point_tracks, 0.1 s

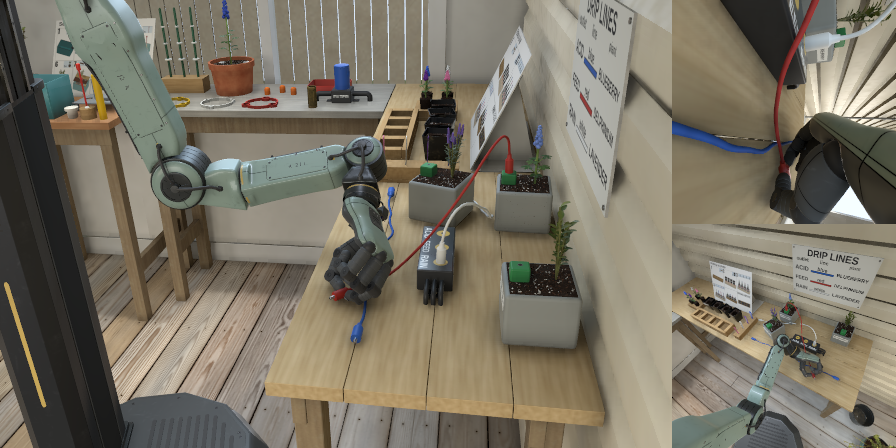R 6 121 1072, -56 82 -7, 56 31 -77, 3, tips 22 40 128, 24 71 130, 8 52 89, -14 48 79. Base. Camera 1385, -5 -90 -43
0: (378.8, 236.3, 1.080)
1: (334.9, 292.9, 1.080)
2: (342.5, 298.3, 1.063)
3: (0.022, 0.040, 0.128)
4: (0.024, 0.071, 0.130)
5: (0.008, 0.052, 0.089)
6: (-0.014, 0.048, 0.079)
base: (0.000, 0.000, 0.000)

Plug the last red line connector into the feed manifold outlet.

0: (378.6, 237.1, 1.081)
1: (335.0, 293.8, 1.080)
2: (341.8, 298.6, 1.065)
3: (0.023, 0.049, 0.124)
4: (0.026, 0.061, 0.125)
5: (0.008, 0.052, 0.085)
6: (-0.014, 0.048, 0.075)
